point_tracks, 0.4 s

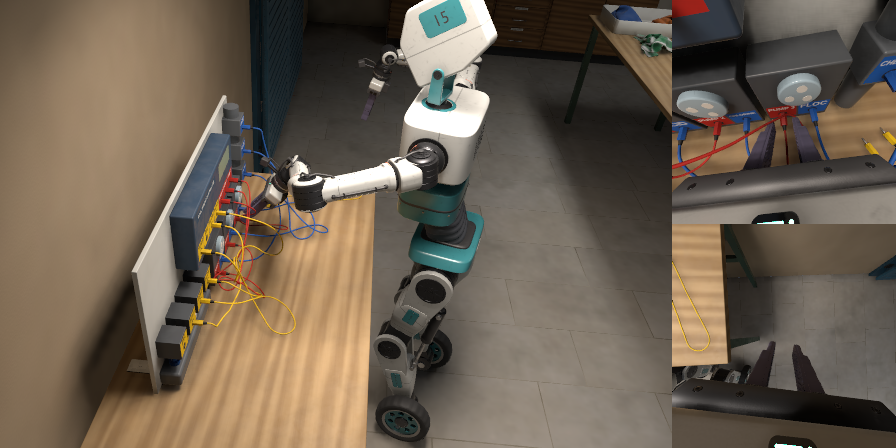R 117 -428 2416, -29 73 62, 26 -56 79, 32. L -293 -29 2022, -68 56 47, 7 -59 81, 32. Base. Camera 1274, 6 -80 -59
0: (375.1, 87.0, 2.342)
1: (363.4, 116.4, 2.396)
2: (366.3, 110.8, 2.437)
10: (268.7, 192.7, 1.965)
11: (247.0, 209.5, 2.043)
12: (243.9, 218.7, 2.001)
base: (0.000, 0.000, 0.000)

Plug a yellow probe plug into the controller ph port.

0: (375.1, 87.0, 2.342)
1: (363.4, 116.4, 2.396)
2: (366.4, 110.8, 2.437)
10: (292.7, 185.3, 1.952)
11: (271.0, 203.4, 2.031)
12: (268.6, 212.6, 1.989)
